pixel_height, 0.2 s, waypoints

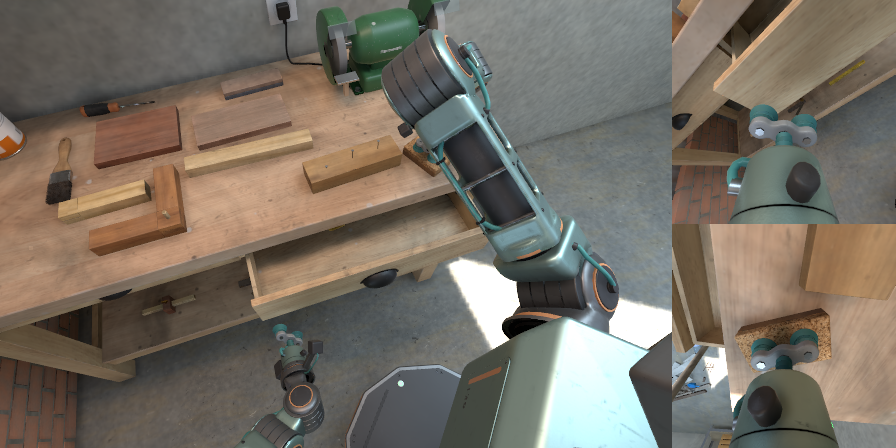R 210 703 612, -1 100 0, -67 0 74, 0. L -134 841 200, -28 47 84, 69 71 -16, 40. Camera 892, -2 86 50, 100 3 0

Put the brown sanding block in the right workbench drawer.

R426149197500500500500 L287332050499500499500
